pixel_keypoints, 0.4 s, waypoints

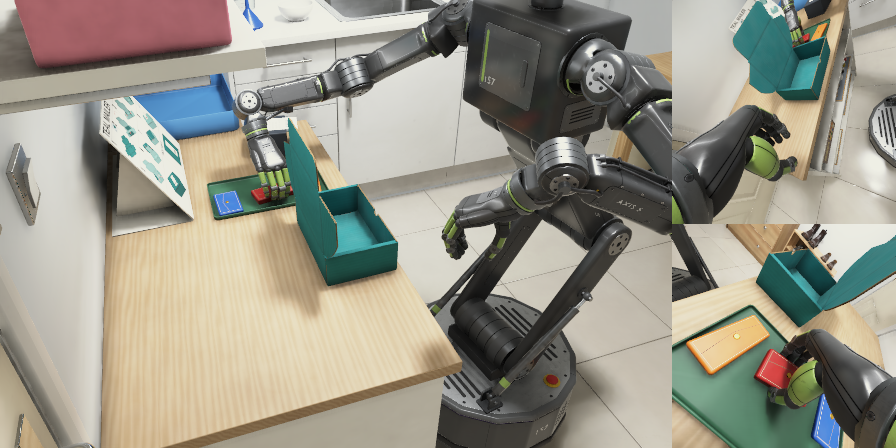R -150 -92 1446, 3 81 59, 51 50 -70, 50, tips 16 14 124, 21 79 125, 4 78 125, -12 78 121, -27 75 109. L 237 42 950, 4 81 59, 87 26 -41, 31, tips 15 -24 124, 21 -70 126, 4 -70 125, -12 -70 122, -27 -72 110. Base. Camera 1589, -3 -81 -59

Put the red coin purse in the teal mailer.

R436368488436424485445438492t499525495i499486498m500492498r500496500l500500500 L647446500654543499622529501t501500500i500500500m500500500l500500500 B500500500
